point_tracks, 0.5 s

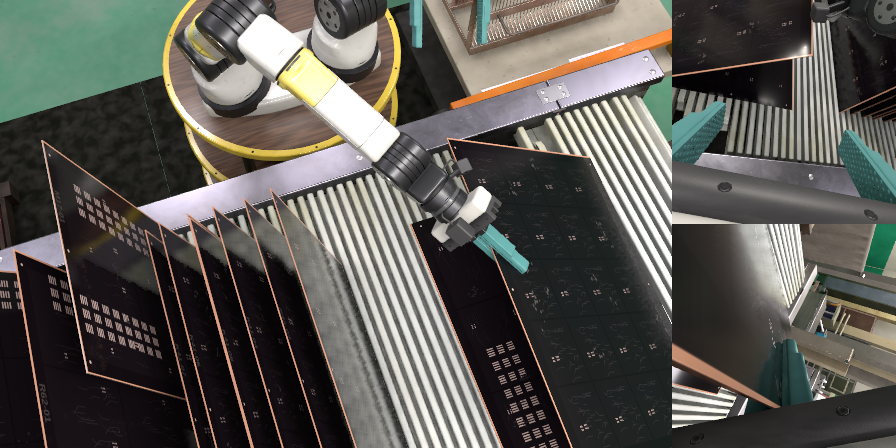R 302 69 1250, 75 65 13, 54 -49 -69, 2. L 202 -329 1337, 3 95 32, -97 10 -21, 110. Camera 2393, -4 -41 -91
0: (464.2, 217.7, 1.235)
1: (512.5, 267.5, 1.257)
2: (521.7, 261.7, 1.242)
10: (449.8, -34.0, 1.299)
11: (413.9, 39.4, 1.324)
12: (483.0, 35.5, 1.351)

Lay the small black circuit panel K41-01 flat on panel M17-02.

0: (431.5, 244.6, 1.305)
1: (485.1, 287.1, 1.314)
2: (491.2, 282.0, 1.298)
10: (449.1, -33.9, 1.299)
11: (413.3, 39.7, 1.324)
12: (482.5, 35.6, 1.350)
